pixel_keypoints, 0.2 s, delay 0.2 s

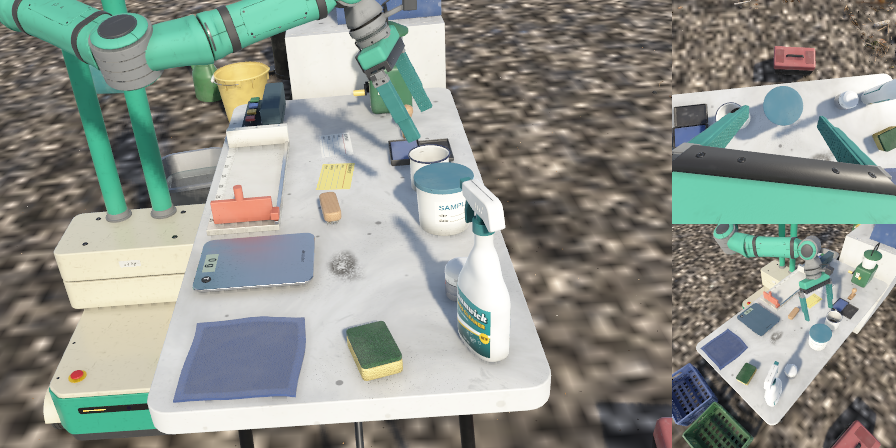R 152 -196 1407, 50 79 35, -25 52 -82, 128. Camera 789, -9 -86 -51

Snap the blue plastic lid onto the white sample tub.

done
